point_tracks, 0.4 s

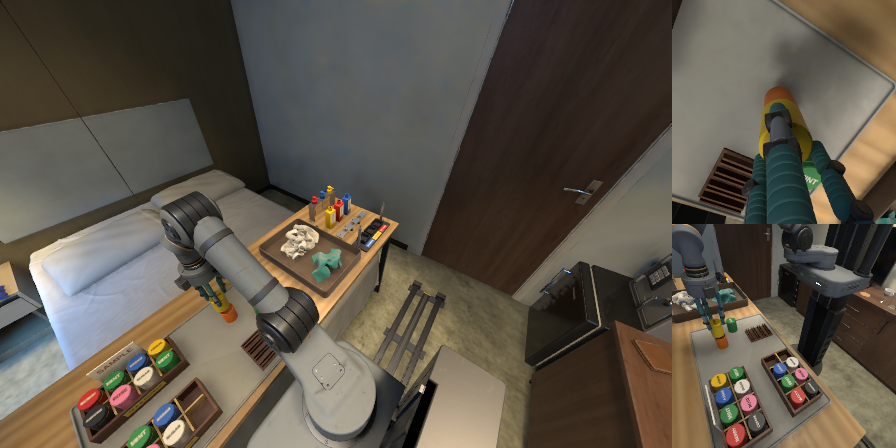R -443 270 832, 0 76 65, -57 -54 62, 50. Base. Camera 909, 0 -76 -65
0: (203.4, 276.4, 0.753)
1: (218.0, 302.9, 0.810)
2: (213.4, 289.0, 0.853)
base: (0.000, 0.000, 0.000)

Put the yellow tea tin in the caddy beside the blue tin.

0: (187.7, 302.9, 0.678)
1: (204.8, 329.3, 0.737)
2: (200.8, 314.9, 0.775)
